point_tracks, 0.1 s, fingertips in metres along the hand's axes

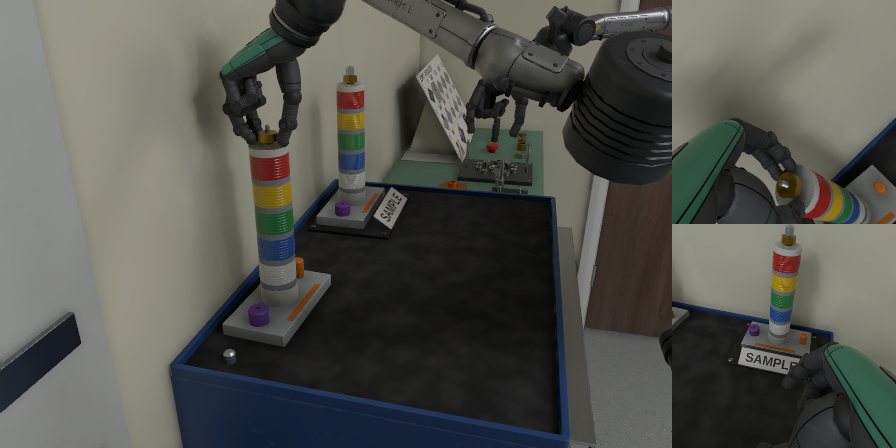R 279 -171 1064, -18 98 -5, -91 -14 39, 39, tips 15 9 125, 15 84 126, 6 44 74, -10 40 66, -21 39 59. L -84 -113 747, 2 91 41, 87 18 -45, 26, tips 16 -27 124, 24 -68 126, 6 -68 125, -10 -43 56, -22 -42 51. Base. Camera 461, -3 -91 -41
0: (502.4, 61.7, 1.071)
1: (508.6, 128.3, 1.053)
2: (474.8, 125.6, 1.076)
3 thumb: (0.015, 0.009, 0.125)
4 index: (0.015, 0.084, 0.126)
5 middle: (0.006, 0.044, 0.074)
6 ring: (-0.010, 0.040, 0.066)
7 little: (-0.021, 0.039, 0.059)
10: (260.5, 32.2, 0.698)
11: (283.0, 134.5, 0.736)
12: (252.4, 130.4, 0.757)
13 thumb: (0.016, -0.027, 0.124)
14 index: (0.024, -0.068, 0.126)
15 middle: (0.006, -0.068, 0.125)
16 ring: (-0.010, -0.043, 0.056)
17 little: (-0.022, -0.042, 0.051)
base: (0.000, 0.000, 0.000)

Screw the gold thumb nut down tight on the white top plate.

0: (502.5, 61.7, 1.071)
1: (508.7, 128.3, 1.053)
2: (474.9, 125.6, 1.076)
5 middle: (0.007, 0.044, 0.074)
10: (261.2, 31.1, 0.699)
11: (287.2, 131.7, 0.745)
12: (248.2, 131.0, 0.751)
13 thumb: (0.016, -0.025, 0.124)
14 index: (0.024, -0.069, 0.126)
15 middle: (0.006, -0.069, 0.125)
16 ring: (-0.010, -0.041, 0.059)
17 little: (-0.022, -0.041, 0.054)
